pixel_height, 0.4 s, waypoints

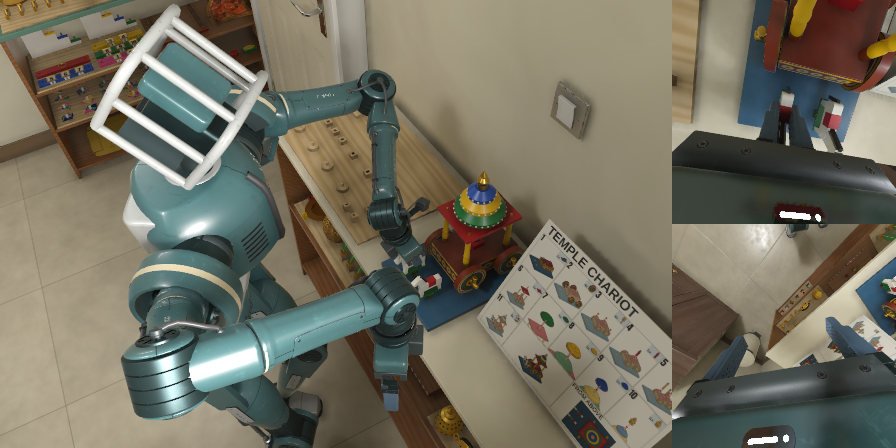R 12 893 456, 0 100 0, 11 0 99, 110. L 80 1153 870, 30 94 15, 44 0 -90, 14. Base. Camera 1238, -7 76 65, 100 9 0

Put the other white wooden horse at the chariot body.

R393368345 L414258080499500500493 B500500500
